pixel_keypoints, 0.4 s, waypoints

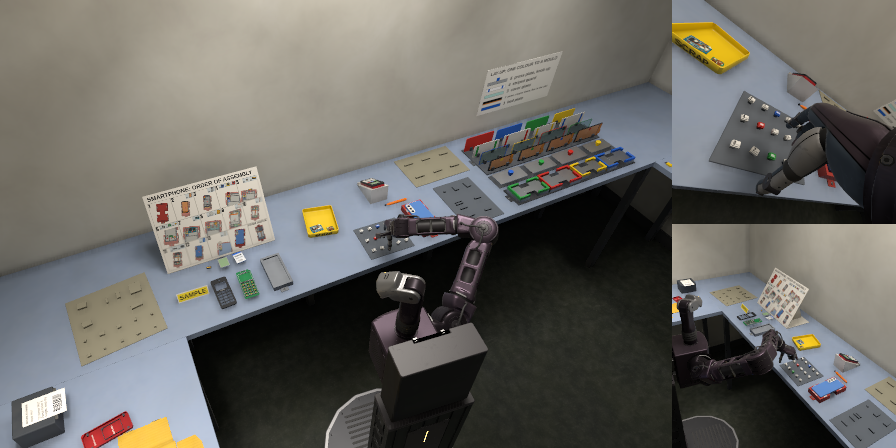R 193 53 1867, -5 65 76, -10 -76 64, 56, tips 13 -7 104, 12 87 104, 6 37 62, -8 33 55, -18 33 49. Base. Camera 2276, 1 -70 -72

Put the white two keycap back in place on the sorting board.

R559484482559531477553506483t500497499i501502499m500500500r500499498l500500500 B499501499
